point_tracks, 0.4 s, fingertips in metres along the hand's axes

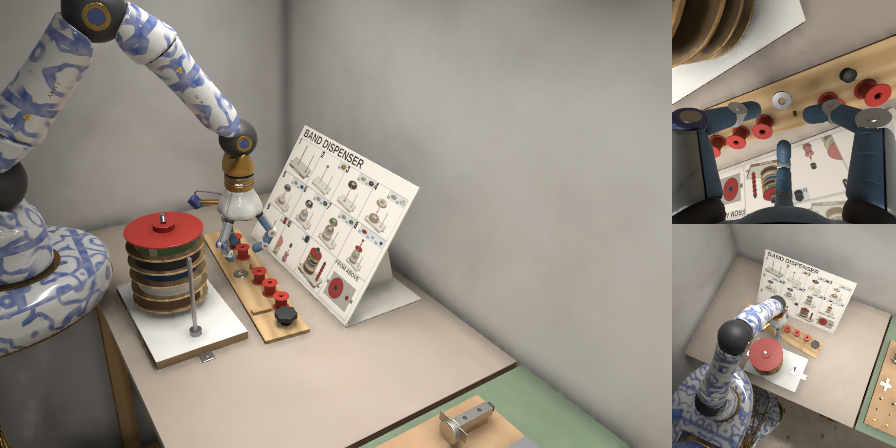R -202 57 1204, -5 89 46, 41 -40 82, 50, tips 0 -37 139, 27 15 133, -27 15 133. Base. Camera 676, 4 -89 -46
0: (238.7, 198.9, 1.148)
1: (230.8, 257.3, 1.175)
2: (248.9, 243.0, 1.232)
3 thumb: (0.000, -0.037, 0.139)
4 index: (0.027, 0.015, 0.133)
5 middle: (-0.027, 0.015, 0.133)
base: (0.000, 0.000, 0.000)

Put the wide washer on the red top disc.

0: (237.1, 206.8, 1.153)
1: (231.1, 264.6, 1.181)
2: (246.8, 250.8, 1.234)
3 thumb: (0.000, -0.033, 0.135)
4 index: (0.025, 0.014, 0.133)
5 middle: (-0.024, 0.014, 0.133)
